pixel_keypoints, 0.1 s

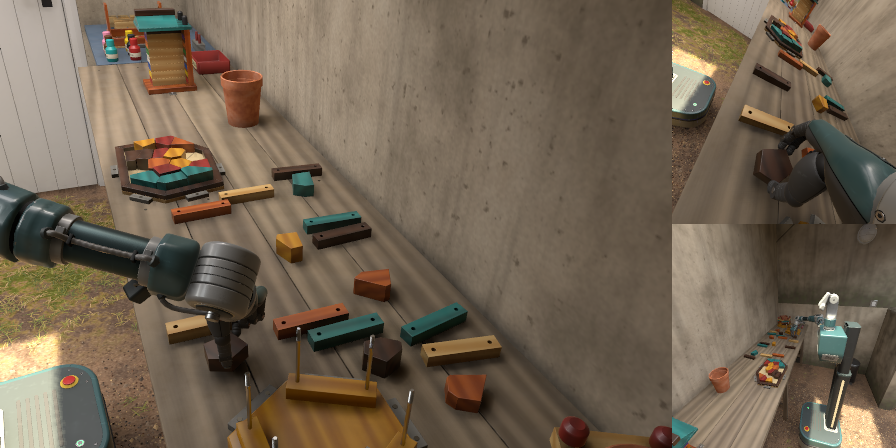R -157 174 804, -5 85 52, -7 -53 85, 46, tips 15 15 124, 24 77 125, 6 76 125, -10 41 58, -21 40 52. Base. Camera 625, 5 -85 -52

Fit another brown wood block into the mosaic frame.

R390539501392658509396622494t500510499i499495499m500495499r499500500l500500500 B500500500
